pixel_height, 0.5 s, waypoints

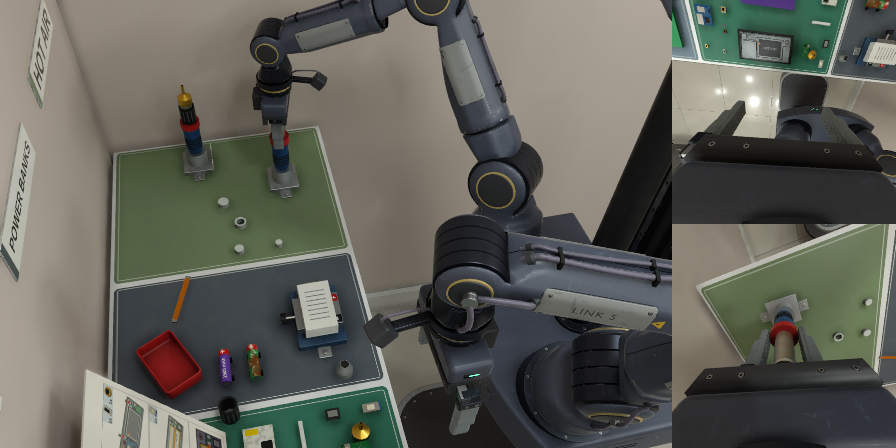R -119 930 1063, 0 100 0, -2 0 -100, 40. L 125 724 394, 0 100 0, -21 0 98, 110. Base. Camera 1059, 0 75 66, 100 0 0

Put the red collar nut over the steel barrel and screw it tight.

R279135129500472500512 L442377336500500500500 B500500500
